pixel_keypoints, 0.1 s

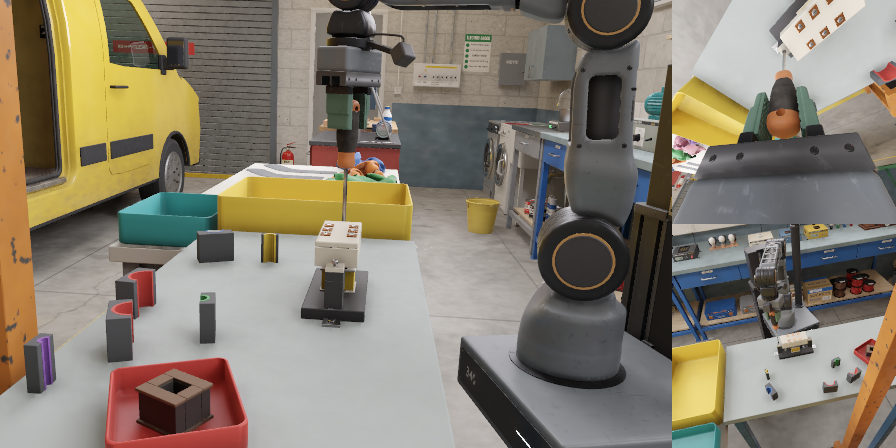R 17 -154 889, -4 97 22, -58 16 -80, 31. Base. Camera 298, 4 -97 -22

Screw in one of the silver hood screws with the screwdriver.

R514225502515349486505349518 B500500500
